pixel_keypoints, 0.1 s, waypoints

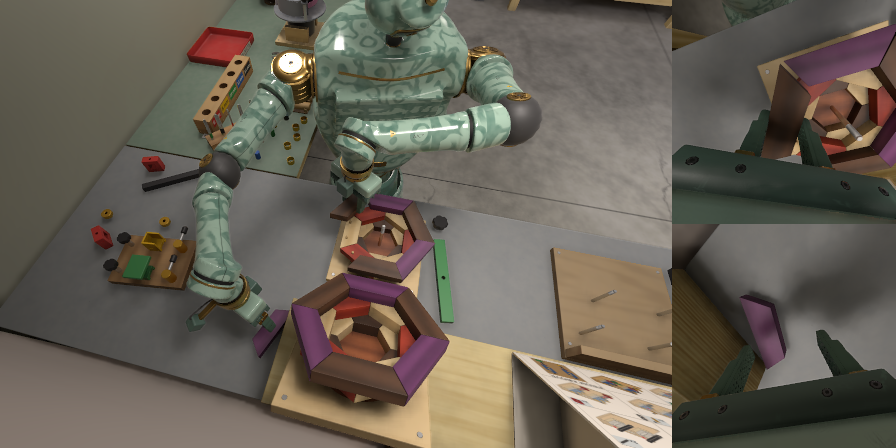R -181 207 724, 14 57 81, -81 -40 42, 80. L 43 -54 783, 0 50 87, 71 61 -35, 36. Base. Camera 790, -1 -50 -87

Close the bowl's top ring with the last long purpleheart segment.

R403611516439659515408624514 L519426519523479519509463514 B500500499
